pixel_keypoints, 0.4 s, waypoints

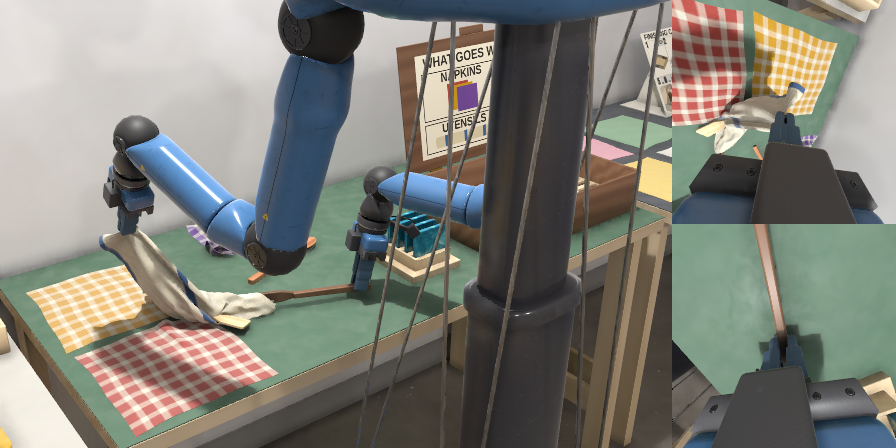R 50 123 1740, -19 91 36, -29 -40 87, 12. L -393 4 1545, -25 67 70, -53 -70 48, 2. Base. Camera 1678, -1 -91 -42

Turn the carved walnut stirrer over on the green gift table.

R534508500524588503521582497 L295427494286485496293500495 B500500500
